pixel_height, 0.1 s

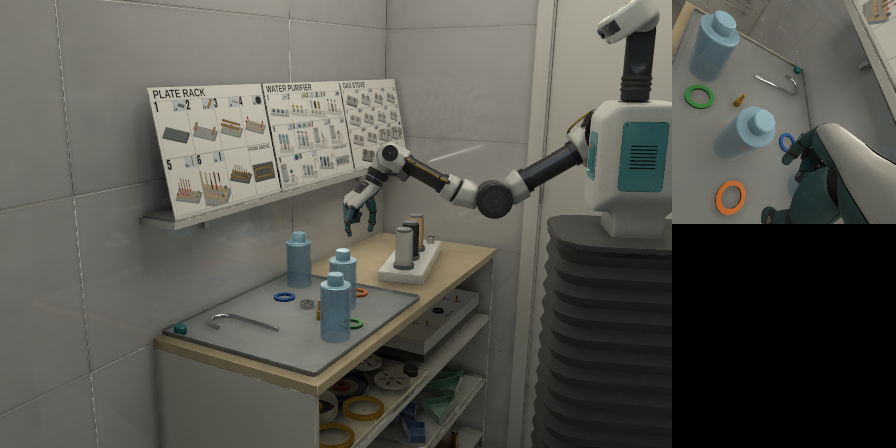R 68 449 1780, 2 99 14, -87 8 -49, 34, tips 15 13 124, 15 81 125, 6 44 74, -10 40 66, -21 39 60. Base. Camera 654, 0 24 97, 100 0 0

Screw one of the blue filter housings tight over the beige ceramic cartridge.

R348234204490492500499t500500500i500500500m500500500r500500500l500500500 B500500500
